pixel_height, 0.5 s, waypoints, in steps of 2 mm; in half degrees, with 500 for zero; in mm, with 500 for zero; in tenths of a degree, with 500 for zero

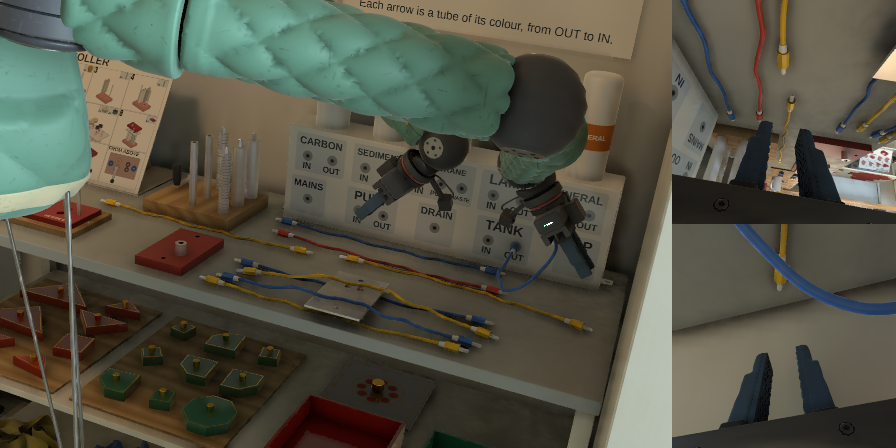R 482 572 1348, 59 77 -24, 38 0 93, 23. L 112 574 1534, -57 76 31, -47 0 -88, 23. Base. Camera 1535, 3 37 93, 100 -9 0

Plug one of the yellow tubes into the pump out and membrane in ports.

R577294452500528500500 L358233451500475500500 B500500500
